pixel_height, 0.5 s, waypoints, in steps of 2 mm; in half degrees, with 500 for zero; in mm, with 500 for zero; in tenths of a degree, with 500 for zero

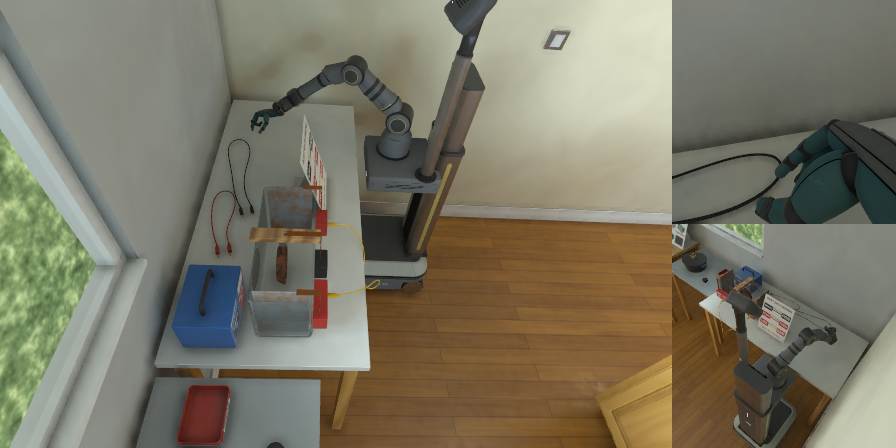R -277 1025 1396, -33 62 -71, -90 2 44, 13, tips 13 21 104, 13 57 105, 5 37 62. Base. Camera 1906, 5 76 65, 100 -7 0

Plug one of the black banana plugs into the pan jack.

R238130431499514500501t500500500i500500500m500500500 B500500500
